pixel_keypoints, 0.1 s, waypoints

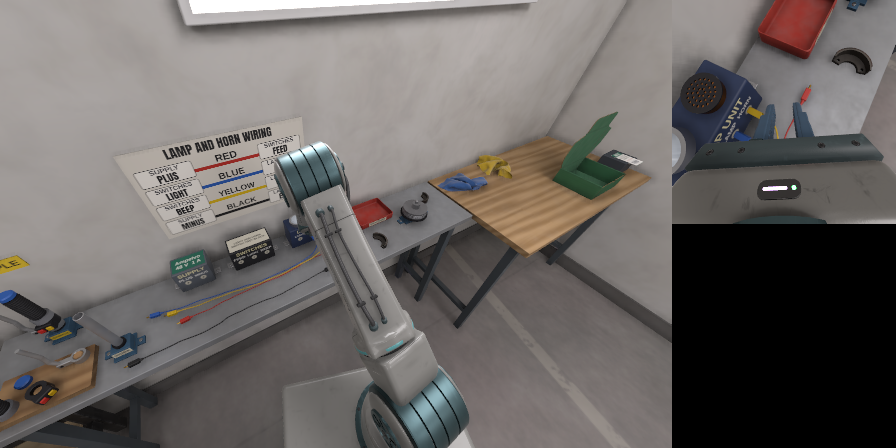R -8 27 961, 32 17 93, 87 35 -36, 25. Camera 779, 0 -71 -70

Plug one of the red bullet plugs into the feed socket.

R486502517497508510506517504
